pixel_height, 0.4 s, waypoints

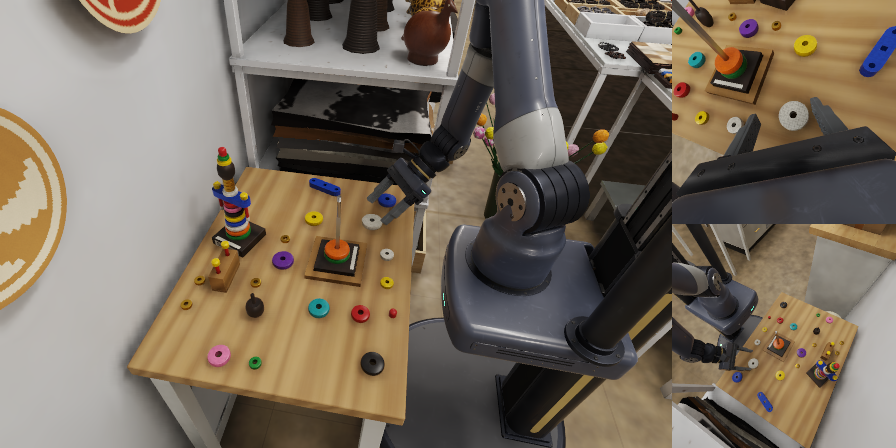R 121 621 723, -67 70 -24, -33 0 94, 75. Base. Camera 677, 2 68 73, 100 -2 0

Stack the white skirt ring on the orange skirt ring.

R381204054500500500500 B500500500
